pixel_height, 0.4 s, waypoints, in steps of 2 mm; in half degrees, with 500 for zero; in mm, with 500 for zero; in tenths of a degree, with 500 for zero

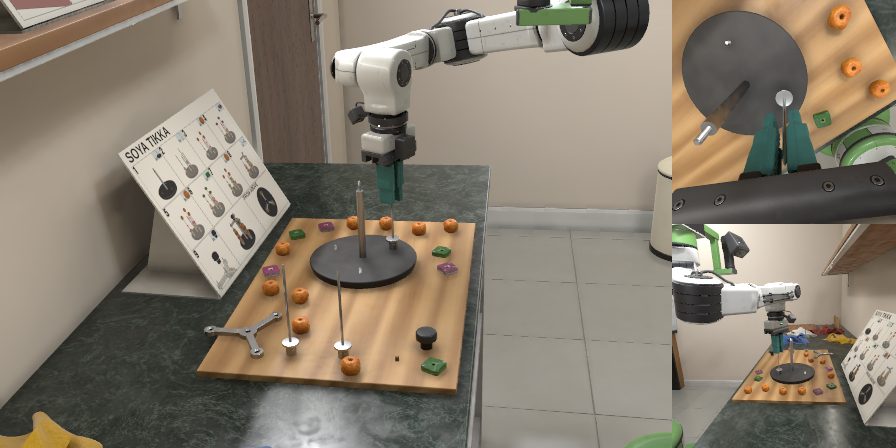R 66 538 1325, 0 100 0, 66 0 75, 12. Base. Camera 1494, -2 41 91, 100 6 0

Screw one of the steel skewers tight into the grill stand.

R390194478499397501500 B500500500
